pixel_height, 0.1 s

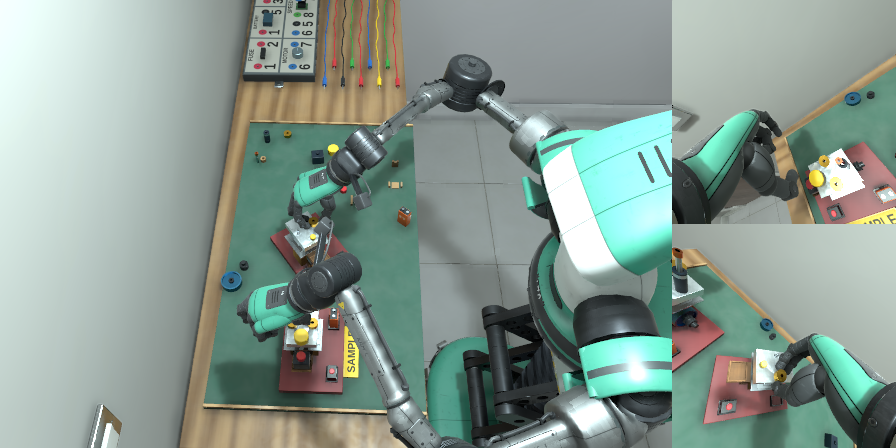R -51 1011 706, 0 100 1, -99 0 -11, 17, tips 15 31 124, 24 62 125, 6 62 125, -10 42 56, -22 42 51. L -109 943 444, 0 100 0, 100 0 -2, 38, tips 15 -10 114, 15 -83 115, 6 -43 74, -10 -41 66, -22 -39 60. Base. Camera 1157, 0 82 57, 100 0 0

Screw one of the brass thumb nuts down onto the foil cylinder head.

R313219146499442500499t500501500i500499500m500499500r499500500l501500500 L274321213500500500501t500500500i500500500m500500499r500500500l500500500 B500500500
